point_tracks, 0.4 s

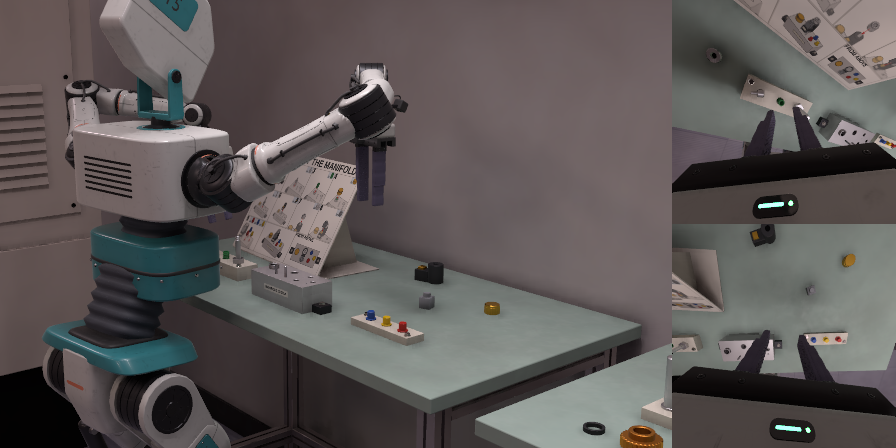R 74 -57 2064, 0 98 22, 48 19 -85, 52. L -290 -19 2375, 22 97 5, 93 -19 -31, 34. Base. Camera 1462, 0 -98 -22
0: (369.6, 141.7, 2.038)
1: (360.7, 193.9, 2.095)
2: (377.8, 199.5, 2.033)
10: (208.1, 168.5, 2.369)
11: (228.6, 213.3, 2.366)
12: (209.4, 217.5, 2.383)
base: (0.000, 0.000, 0.000)

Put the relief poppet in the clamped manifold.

0: (369.7, 141.7, 2.038)
1: (360.8, 193.9, 2.095)
2: (377.9, 199.5, 2.033)
10: (188.8, 181.8, 2.425)
11: (220.4, 217.6, 2.417)
12: (202.1, 225.5, 2.391)
